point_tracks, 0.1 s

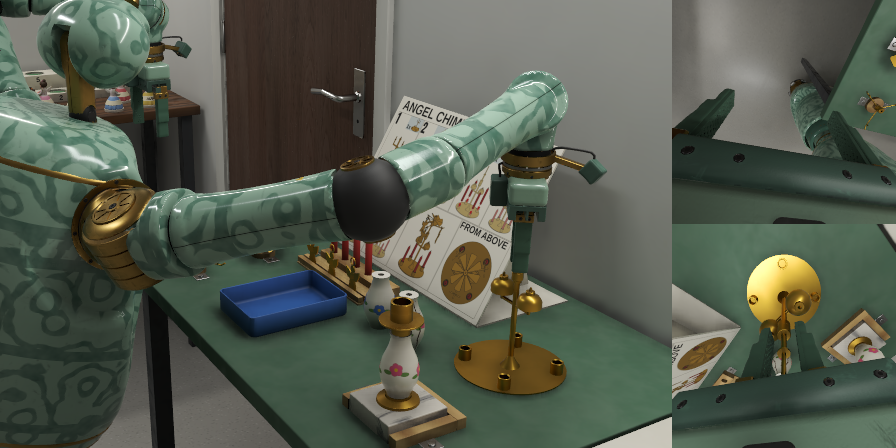R 247 46 1238, -1 94 35, -12 34 -93, 26. L -355 -192 1757, -1 94 35, 54 30 -79, 110. Base. Camera 636, 1 -94 -35
0: (525.7, 172.0, 1.196)
1: (517.3, 251.0, 1.260)
2: (519.4, 264.0, 1.216)
10: (145.5, 59.8, 1.715)
11: (162.5, 130.1, 1.705)
12: (136.6, 115.6, 1.808)
base: (0.000, 0.000, 0.000)

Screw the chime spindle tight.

0: (525.3, 172.3, 1.197)
1: (509.5, 251.4, 1.259)
2: (526.7, 264.0, 1.218)
10: (145.4, 59.8, 1.715)
11: (162.5, 130.1, 1.706)
12: (136.6, 115.6, 1.808)
